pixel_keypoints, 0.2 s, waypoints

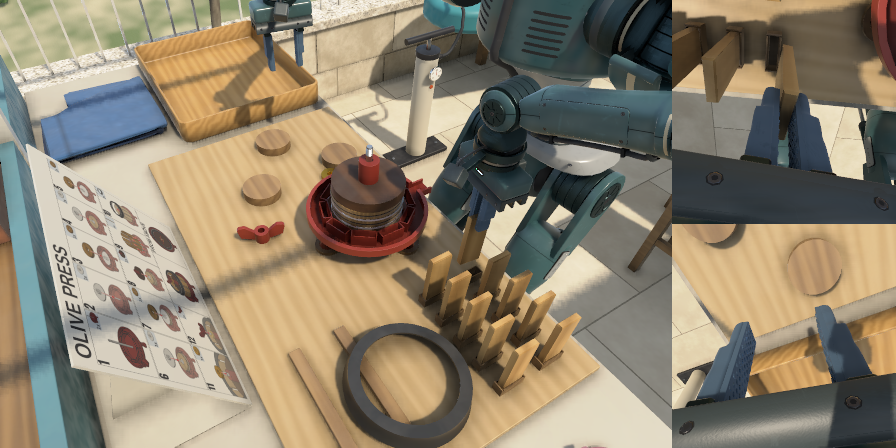R -103 -333 988, 1 70 71, -94 26 -24, 47. L 227 -7 765, 2 70 71, -39 -65 65, 9. Base. Camera 694, -1 -70 -71

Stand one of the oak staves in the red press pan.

R443167500 L647356502629444498633456504 B500500500
